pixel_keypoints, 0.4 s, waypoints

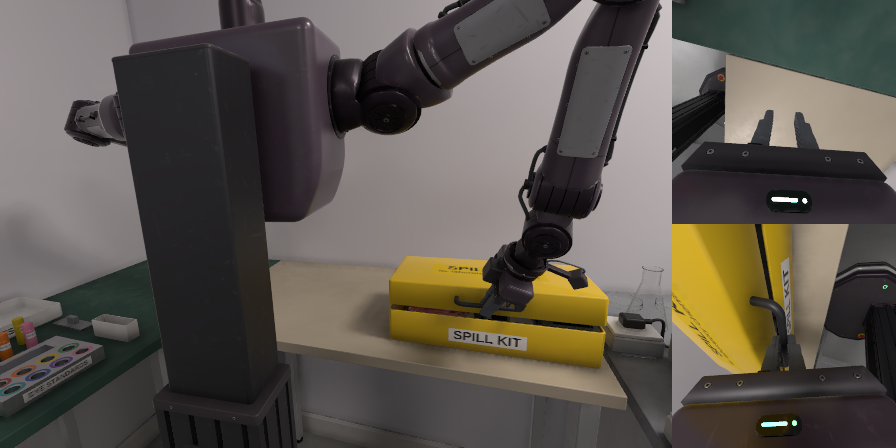R 296 162 703, -17 72 67, -29 62 -73, 10. L -320 111 1035, 5 97 22, 21 -22 95, 30. Base. Camera 450, -5 -97 -22

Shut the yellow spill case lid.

R682572495651622492650637498 L384495499393551500385560500 B500501500
